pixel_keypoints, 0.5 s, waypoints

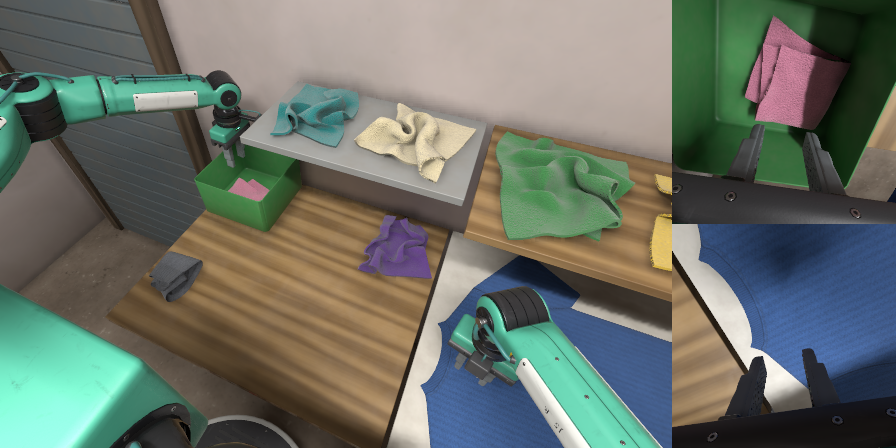R 247 265 652, 2 67 75, 78 46 -43, 36. L -284 -188 1020, -6 63 77, -41 69 -60, 39. Base. Camera 808, -1 -66 -75

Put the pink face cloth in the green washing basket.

R654674501 L395350539394409537405392536 B499500500
